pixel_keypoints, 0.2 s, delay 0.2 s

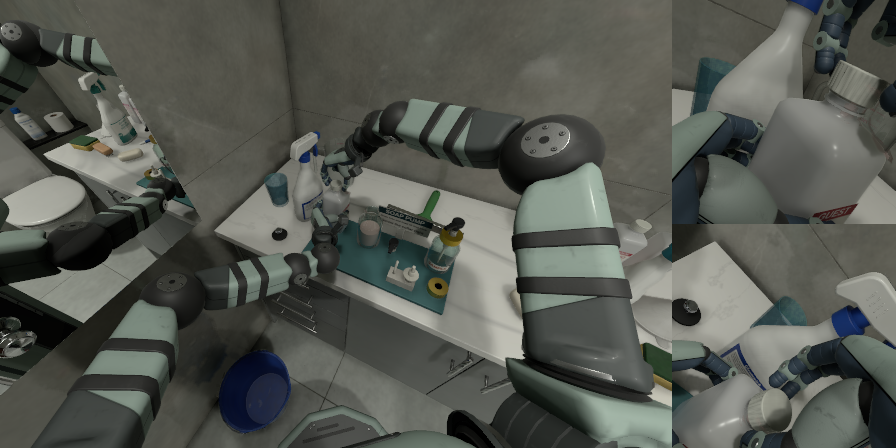R 1 -105 666, 1 66 75, -83 -41 38, 37, tips 13 15 104, 20 64 105, 5 64 105, -8 34 55. L -1 -47 731, 57 -40 72, 80 46 -38, 58, tips 15 -4 104, 18 -76 106, 3 -75 105, -10 -75 102. Base. Head -12 48. Camera 607, 0 -67 -75

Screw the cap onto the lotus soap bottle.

R499378503511439521487441484t500500500i500500500m499500500r500500500 L472500504508483508490469500t500470495i499516500m500510499r500504500 B500500500
